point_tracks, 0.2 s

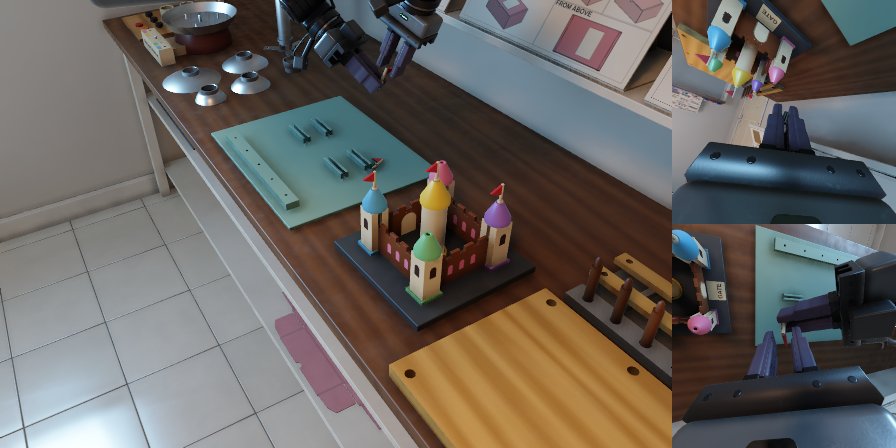R 101 -290 1114, -27 61 74, -68 -67 30, 24. L 74 -263 1145, 66 75 1, 50 -44 75, 9. Base. Camera 748, -4 -79 -61
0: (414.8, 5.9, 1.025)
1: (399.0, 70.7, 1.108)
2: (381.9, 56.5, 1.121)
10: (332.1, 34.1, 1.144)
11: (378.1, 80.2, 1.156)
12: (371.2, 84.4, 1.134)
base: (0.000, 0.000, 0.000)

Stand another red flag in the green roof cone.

0: (412.4, 11.5, 1.033)
1: (396.9, 75.4, 1.116)
2: (380.0, 61.3, 1.129)
10: (332.3, 34.2, 1.144)
11: (377.9, 80.4, 1.154)
12: (371.6, 84.2, 1.135)
